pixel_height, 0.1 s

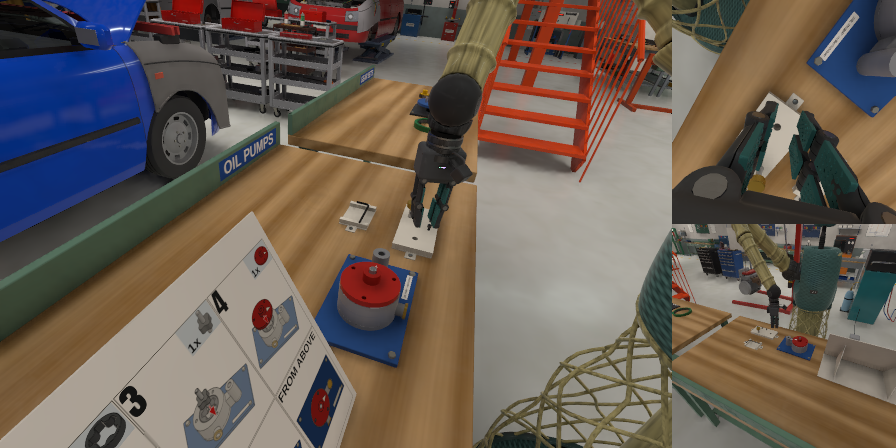R 217 376 631, 0 100 -1, -100 0 -2, 25. Base. Camera 477, 4 55 84, 100 -8 0

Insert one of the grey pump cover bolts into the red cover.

R433210086501486499500 B500500500
